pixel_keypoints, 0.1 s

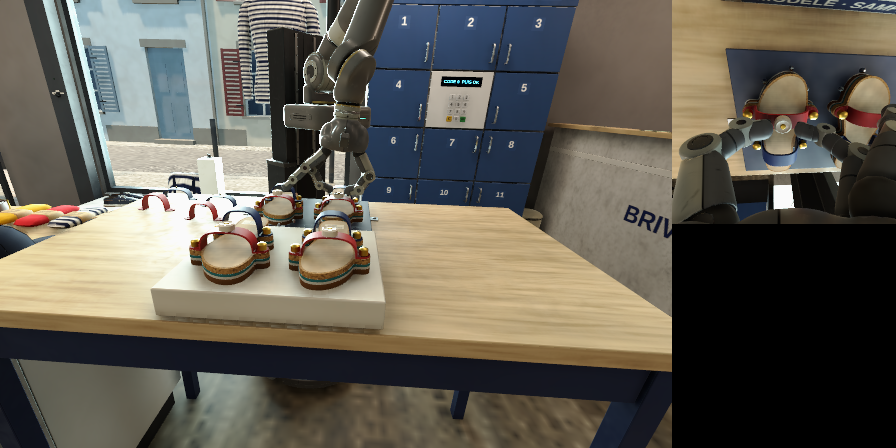R 6 -77 762, -10 93 36, -99 -12 3, 26, tips 0 -26 158, 30 123 158, 0 23 160, -30 124 158. Base. Camera 284, 3 -93 -36

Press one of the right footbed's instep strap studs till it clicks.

R507376498512452498490448498t500496500i500500500m500505500r500500500 B500500500
